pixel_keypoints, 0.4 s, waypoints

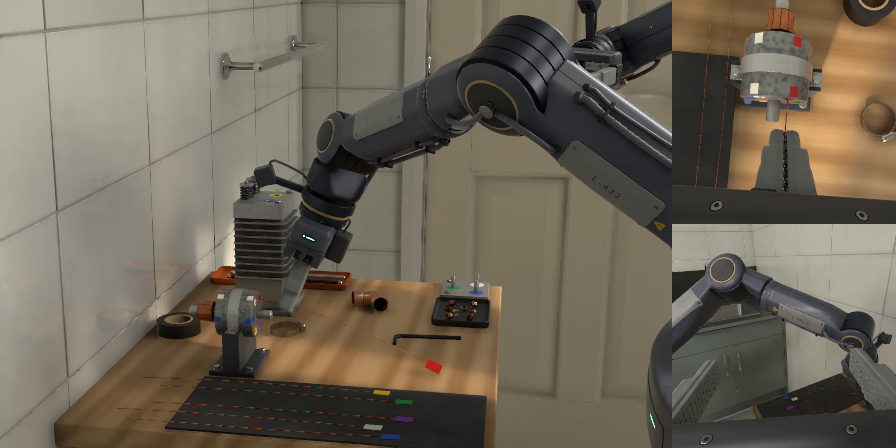R 278 -193 1320, -59 26 -77, -81 -18 56, 110. L -62 99 1298, -36 89 28, 17 -23 96, 1. Camera 491, 0 -97 -24

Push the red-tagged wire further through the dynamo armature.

R745262500755288500664273500 L470482501443603503439611499
